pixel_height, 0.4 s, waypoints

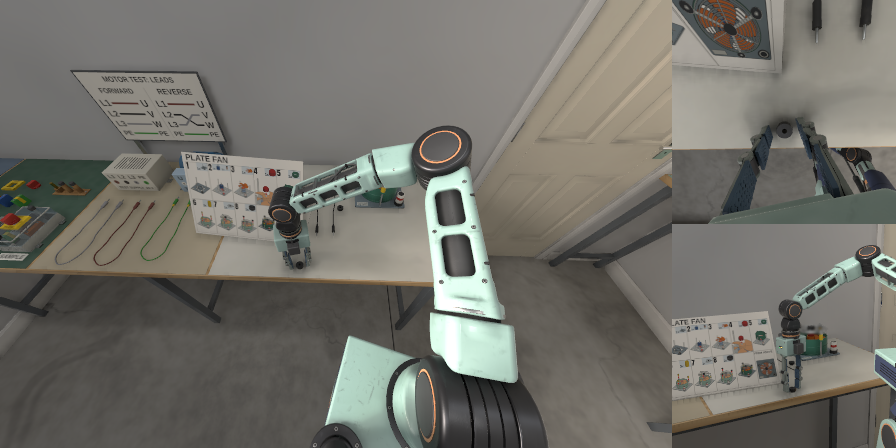R -126 680 369, 0 100 -1, 98 0 21, 44. Base. Camera 710, 0 79 62, 100 0 0

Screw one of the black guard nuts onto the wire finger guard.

R298261030501500500471 B500500500
